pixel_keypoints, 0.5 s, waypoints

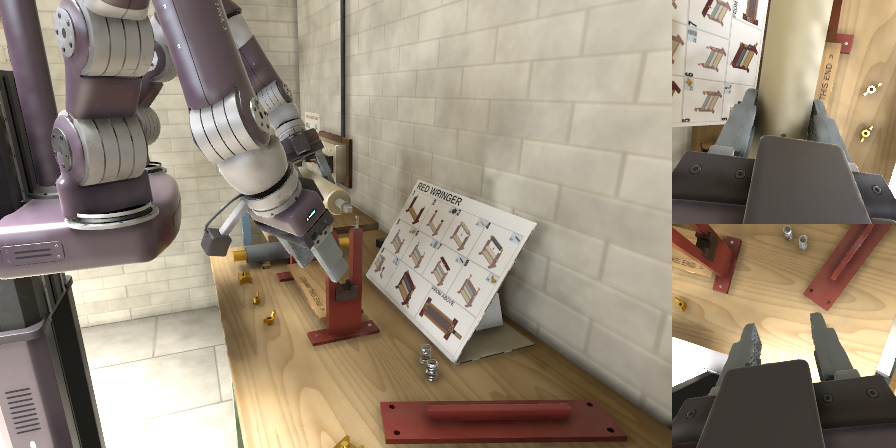R -21 51 572, 38 67 64, 71 22 -66, 52. L -40 -82 946, 43 90 -3, -89 42 -19, 52. Base. Camera 499, -1 -95 -30

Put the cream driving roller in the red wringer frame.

R442462500 L461444541472521544494505541
